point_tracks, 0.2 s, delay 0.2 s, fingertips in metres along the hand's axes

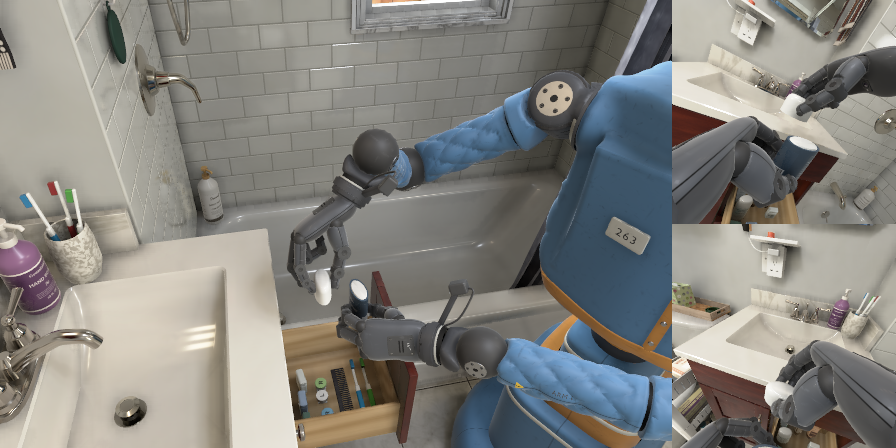R -22 91 778, 9 97 21, -99 11 -12, 18, tips 16 30 123, 25 64 124, 6 65 125, -14 43 57. L 41 149 840, -36 -20 91, 93 -20 32, 19, tips 17 -30 123, 25 -66 124, 6 -65 124, -14 -43 56. Camera 1070, 0 -77 -63
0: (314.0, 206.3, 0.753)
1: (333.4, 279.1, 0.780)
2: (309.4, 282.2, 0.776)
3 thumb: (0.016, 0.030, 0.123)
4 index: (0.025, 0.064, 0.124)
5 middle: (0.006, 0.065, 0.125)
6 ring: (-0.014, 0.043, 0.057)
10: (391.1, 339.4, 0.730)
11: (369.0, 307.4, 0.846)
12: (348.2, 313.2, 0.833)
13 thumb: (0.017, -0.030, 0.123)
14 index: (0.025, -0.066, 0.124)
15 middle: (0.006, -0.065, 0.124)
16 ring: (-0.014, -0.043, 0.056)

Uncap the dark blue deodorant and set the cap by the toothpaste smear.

0: (278.0, 235.9, 0.761)
1: (284.0, 309.2, 0.785)
2: (269.5, 308.1, 0.787)
3 thumb: (0.023, 0.072, 0.101)
4 index: (0.023, 0.043, 0.116)
5 middle: (0.006, 0.041, 0.113)
6 ring: (-0.013, 0.042, 0.056)
10: (391.2, 339.3, 0.730)
11: (365.3, 308.3, 0.843)
12: (352.4, 311.9, 0.836)
13 thumb: (0.023, -0.071, 0.102)
14 index: (0.023, -0.043, 0.115)
15 middle: (0.006, -0.044, 0.114)
16 ring: (-0.013, -0.043, 0.056)
